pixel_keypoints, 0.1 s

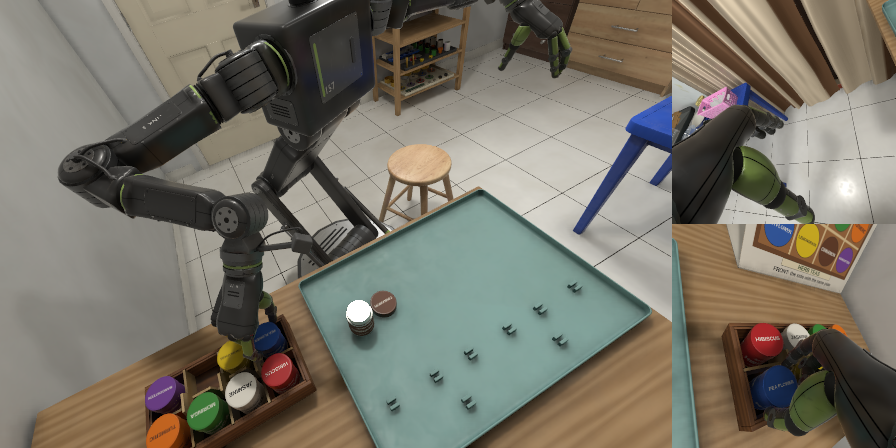R -124 196 539, 17 66 73, -26 74 -61, 34, tips 14 14 124, 15 79 126, 6 45 63, -10 42 56, -22 42 52. L 456 -368 730, 16 67 73, -77 -38 52, 96, tips 15 12 123, 21 -106 124, 4 -106 125, -13 -107 122, -28 -104 102. Base. Camera 570, -17 -67 -73

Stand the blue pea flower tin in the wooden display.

R396604459433632469418682461t500498500i500503500m500500500r500500500l500500500 L707179500 B500500500
